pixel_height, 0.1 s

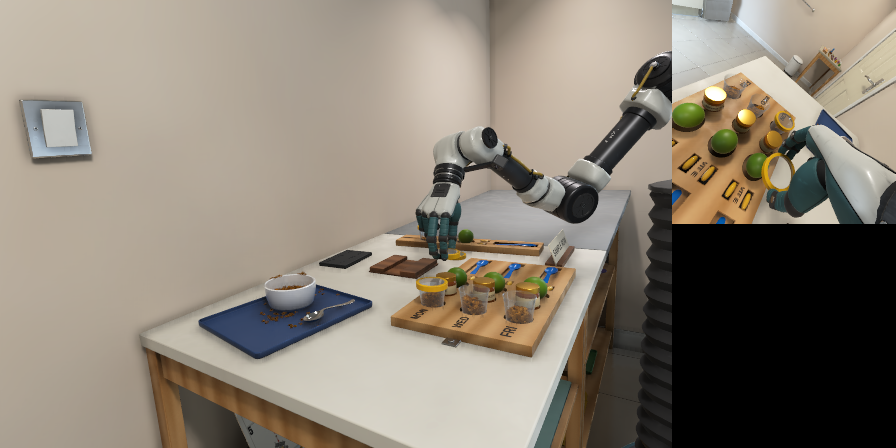R 212 228 844, 0 100 0, -57 0 -82, 50, tips 15 14 124, 24 80 126, 6 80 125, -10 42 56, -22 42 51. Base. Camera 316, -1 18 98, 100 7 0

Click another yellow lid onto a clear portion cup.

R453255088500481500485t500512498i499493499m500495499r500500500l501499500 B500500500
